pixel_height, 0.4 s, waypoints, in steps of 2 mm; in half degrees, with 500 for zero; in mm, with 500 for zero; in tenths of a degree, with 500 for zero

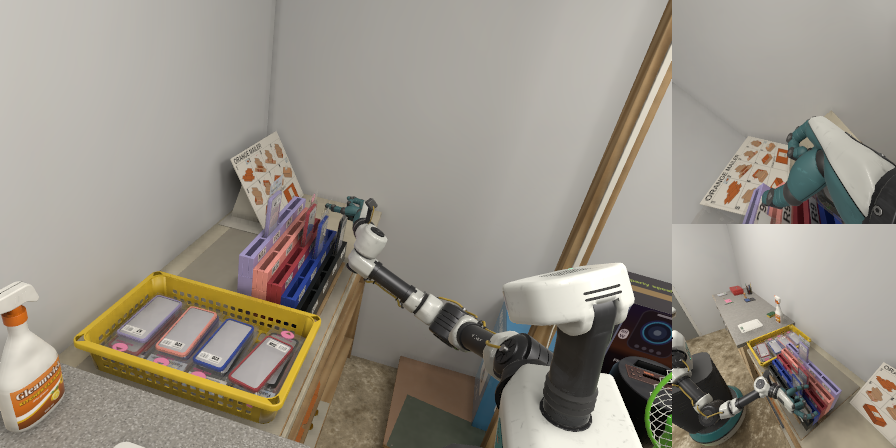R 89 569 1283, -78 2 62, 62 -7 78, 62, tips 15 -3 124, 21 42 63, 3 105 125, -10 37 59, -21 38 54. Base. Camera 1650, 6 45 89, 99 -13 0

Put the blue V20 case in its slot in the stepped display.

R346190560500500500499t500500500i500501500m501500500r500500500l501500500 B500500500
